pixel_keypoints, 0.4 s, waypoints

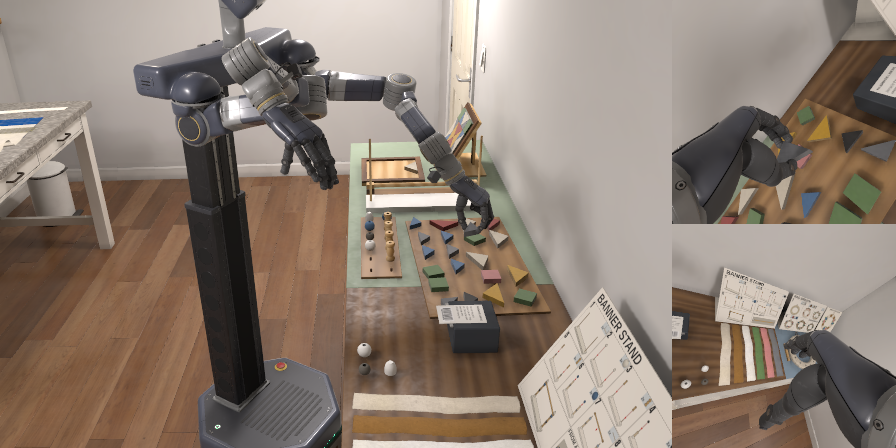R -53 -95 1223, 7 89 44, 79 22 -57, 96, tips 15 -12 123, 21 106 124, 4 106 125, -13 107 122, -28 104 102. L 368 6 1740, 4 89 46, -91 -15 38, 23, tips 15 -28 124, 24 -66 125, 7 -66 125, -10 -42 56, -22 -41 51. Base. Camera 1009, -4 -89 -46

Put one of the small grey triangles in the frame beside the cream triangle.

R466333500t500500500 L661381475653442476663446475t501489497i499506498m500506498r500500500l500500500 B500500500
